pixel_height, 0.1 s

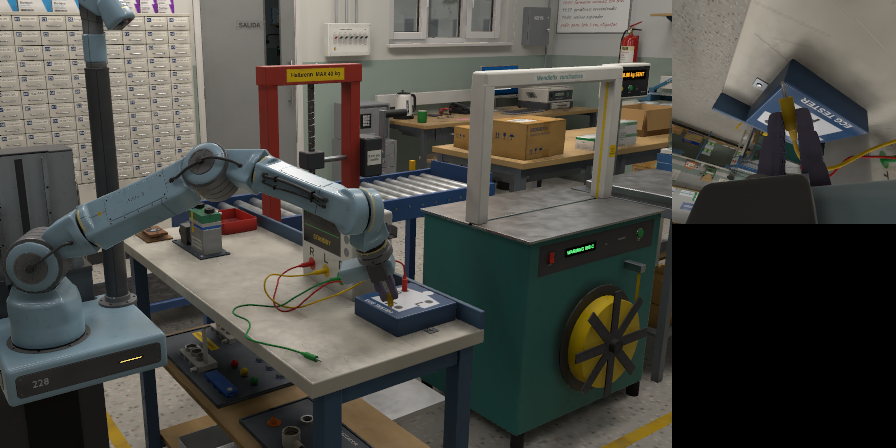R 105 490 1288, 34 91 22, -93 30 21, 11. Base. Camera 587, 0 26 97, 100 0 0

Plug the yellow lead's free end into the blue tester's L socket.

R401284105529519493489 B500500500
